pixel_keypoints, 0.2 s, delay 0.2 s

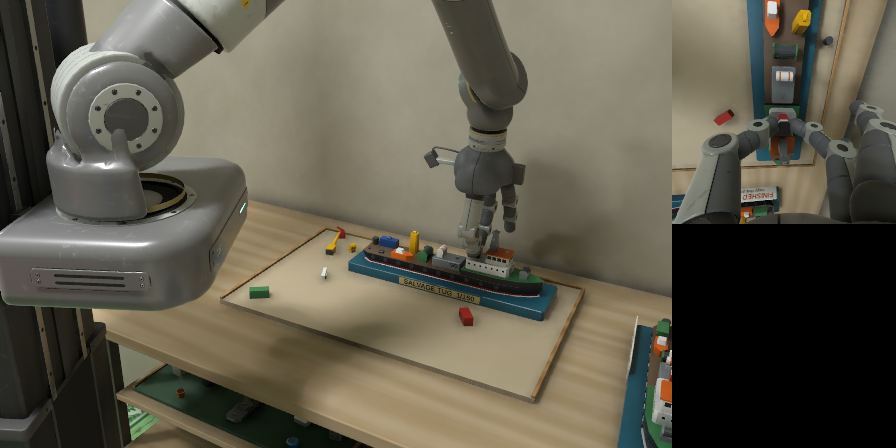R 245 29 1137, 1 89 46, 50 -41 77, 12, tips 0 -19 175, 30 94 176, 0 16 177, -30 94 177. Base. Camera 567, 1 -92 -39

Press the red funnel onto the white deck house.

R646418496636520494643507498t500498500i500501500m500503500r500500500 B500500500
